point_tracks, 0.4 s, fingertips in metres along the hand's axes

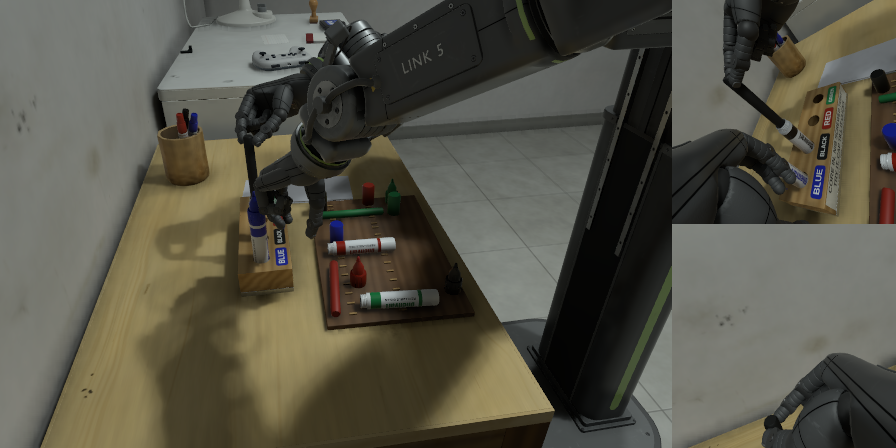R -110 -113 646, -31 86 -41, -93 -19 31, 2, tips 13 30 104, 13 50 105, 5 38 53, -9 36 47, -18 35 43. L -48 0 613, 2 85 53, 79 31 -52, 31, tips 13 -18 104, 20 -61 106, 6 -61 105, -8 -34 56, -18 -32 50. Base. Camera 1195, -1 -84 -54
0: (282.8, 69.1, 0.695)
1: (257.8, 137.7, 0.643)
2: (243.3, 135.5, 0.649)
3 thumb: (0.013, 0.030, 0.104)
4 index: (0.013, 0.050, 0.105)
5 middle: (0.005, 0.038, 0.053)
6 ring: (-0.009, 0.036, 0.047)
7 little: (-0.018, 0.035, 0.043)
10: (289.6, 131.0, 0.549)
11: (311.7, 229.3, 0.599)
12: (280.9, 216.5, 0.626)
13 thumb: (0.013, -0.018, 0.104)
14 index: (0.020, -0.061, 0.106)
15 middle: (0.006, -0.061, 0.105)
16 ring: (-0.008, -0.034, 0.056)
17 little: (-0.018, -0.032, 0.050)
base: (0.000, 0.000, 0.000)

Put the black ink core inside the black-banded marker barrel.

0: (285.0, 101.6, 0.720)
1: (260.6, 170.1, 0.668)
2: (247.5, 167.7, 0.674)
3 thumb: (0.013, 0.039, 0.101)
4 index: (0.014, 0.042, 0.102)
5 middle: (0.005, 0.037, 0.053)
7 little: (-0.018, 0.034, 0.044)
10: (384.9, 142.7, 0.554)
11: (393.5, 242.0, 0.600)
12: (370.5, 223.0, 0.637)
13 thumb: (0.012, -0.018, 0.105)
14 index: (0.020, -0.062, 0.106)
17 little: (-0.017, -0.032, 0.050)
